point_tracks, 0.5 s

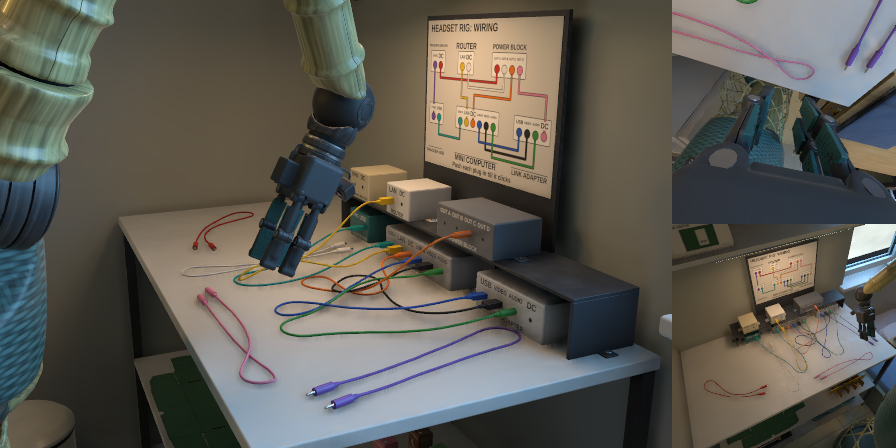R -85 43 999, -42 91 4, 41 23 -88, 37. Camera 464, -1 -97 -26
0: (309.6, 175.7, 0.994)
1: (267.4, 248.5, 1.024)
2: (281.1, 259.4, 0.973)

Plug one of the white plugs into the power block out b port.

0: (326.0, 157.6, 1.112)
1: (285.8, 221.4, 1.163)
2: (309.9, 236.7, 1.076)
